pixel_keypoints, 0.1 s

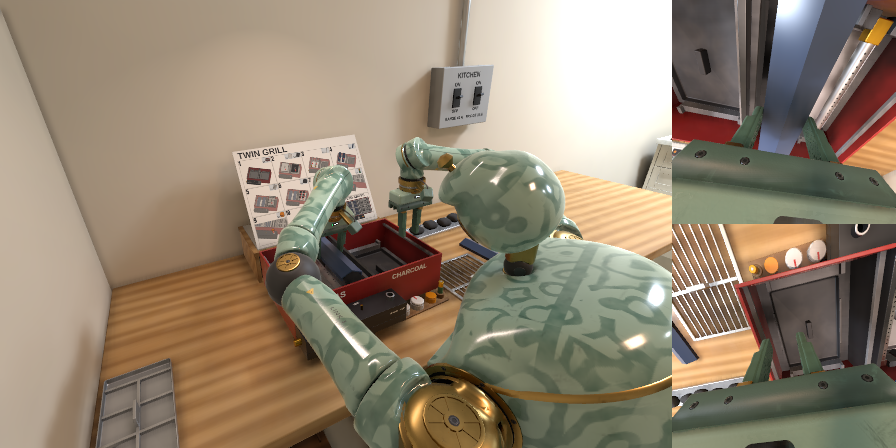R 202 17 948, 3 90 42, -89 22 -40, 34. L -19 70 911, -6 79 61, -89 23 -39, 55. Base. Camera 606, -4 -90 -43

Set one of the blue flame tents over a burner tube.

R574447499 L494491508481548510502538505 B500500500
